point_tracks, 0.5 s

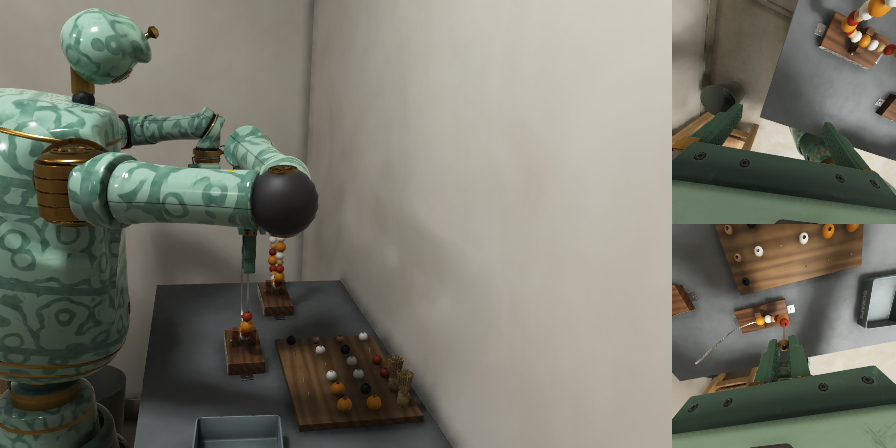R -161 75 1118, -6 96 26, 22 26 -94, 15. L -326 -38 1533, -6 97 25, 36 25 -90, 110. Base. Camera 583, 6 -97 -25
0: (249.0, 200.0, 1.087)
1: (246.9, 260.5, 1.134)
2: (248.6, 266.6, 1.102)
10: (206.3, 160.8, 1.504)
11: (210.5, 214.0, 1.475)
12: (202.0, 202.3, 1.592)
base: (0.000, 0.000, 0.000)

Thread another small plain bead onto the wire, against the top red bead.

0: (248.2, 209.6, 1.092)
1: (246.4, 270.7, 1.132)
2: (247.5, 274.4, 1.113)
10: (206.2, 160.8, 1.504)
11: (210.5, 214.0, 1.475)
12: (202.0, 202.3, 1.592)
